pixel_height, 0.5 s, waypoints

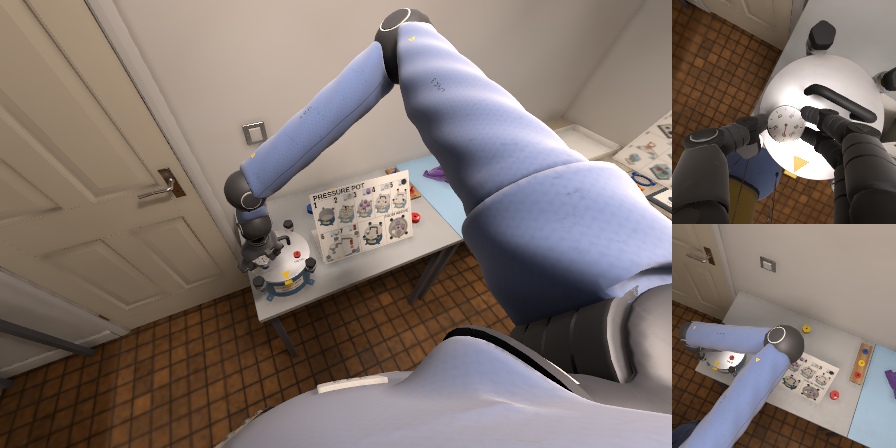R -249 718 438, -20 96 20, 68 -1 73, 39, tips 0 -31 175, 15 30 177, -15 32 177. Base. Head -19 50. Camera 907, 0 77 64, 100 0 0

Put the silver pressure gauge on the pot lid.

R261258189500500500486t500508498i500494499m500493499 B500500500 E500500
